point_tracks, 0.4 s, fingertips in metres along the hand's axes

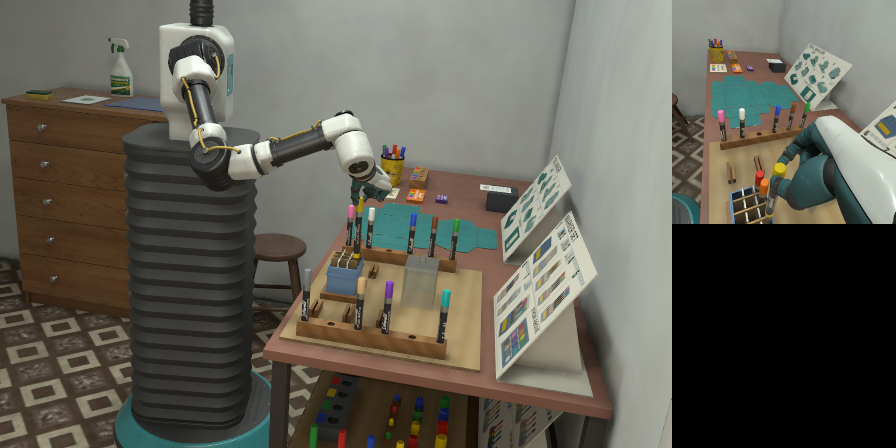R 59 -59 1613, -27 66 70, 77 -29 57, 3, tips 15 34 124, 16 60 125, 7 45 63, -10 43 56, -22 42 51. Base. Camera 731, 7 -94 -32
0: (375.0, 162.3, 1.529)
1: (356.0, 199.8, 1.607)
2: (363.3, 197.2, 1.620)
3 thumb: (0.015, 0.034, 0.124)
4 index: (0.016, 0.060, 0.125)
5 middle: (0.007, 0.045, 0.063)
6 ring: (-0.010, 0.043, 0.056)
7 little: (-0.022, 0.042, 0.051)
base: (0.000, 0.000, 0.000)

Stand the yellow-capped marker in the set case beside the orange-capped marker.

0: (376.6, 161.8, 1.541)
1: (358.3, 199.0, 1.619)
2: (364.5, 196.8, 1.630)
3 thumb: (0.018, 0.050, 0.118)
4 index: (0.018, 0.046, 0.119)
7 little: (-0.021, 0.042, 0.051)
